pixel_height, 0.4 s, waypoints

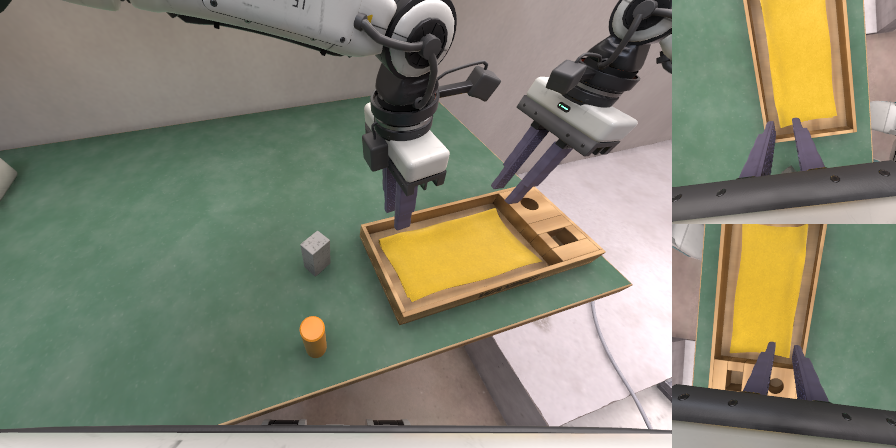R 307 341 349, -14 99 -4, -29 0 96, 28. L 100 335 288, 14 99 4, 30 0 -95, 28. Base. Head 0 52. Camera 440, 0 78 62, 100 0 0

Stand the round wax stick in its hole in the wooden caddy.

R488194130500500497510 L344199136499500503510 B500500500
